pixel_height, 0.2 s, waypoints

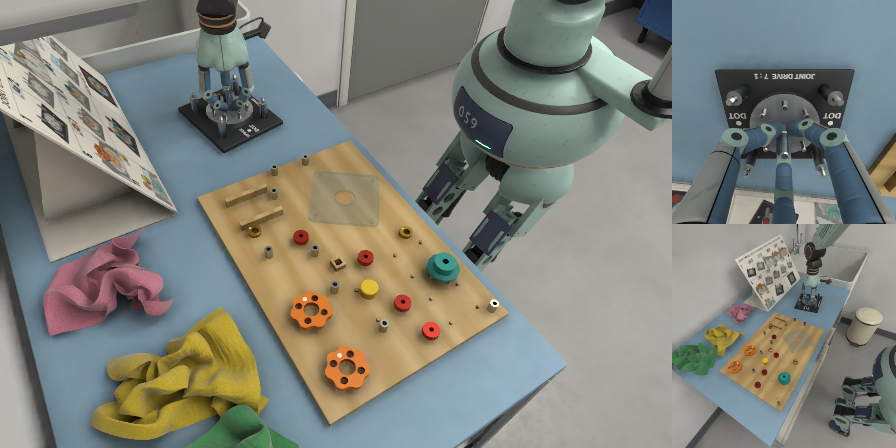R -169 567 757, 0 100 0, 21 0 -98, 6, tips 0 -10 147, 10 6 146, -10 6 146. Base. Camera 606, 4 77 64, 100 -6 0

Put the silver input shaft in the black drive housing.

R227101039500500500497t500500499i500500500m500500500
